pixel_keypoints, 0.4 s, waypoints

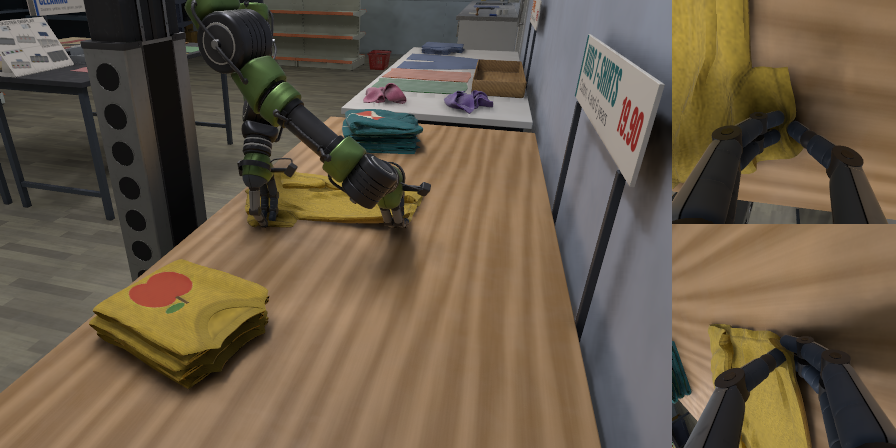R 140 -14 1091, 30 54 79, -21 84 -50, 0, tips 0 -3 144, 12 4 147, -12 5 148. L -156 -14 1106, 8 88 47, -25 47 -85, 5, tips 0 13 146, 12 -8 147, -12 -11 146. Base. Camera 504, 0 -89 -45

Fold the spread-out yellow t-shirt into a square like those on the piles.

R551440500t500530478i500473483m500469481 L422415506428492509431487504t500492500i500507500m500506501 B500500500
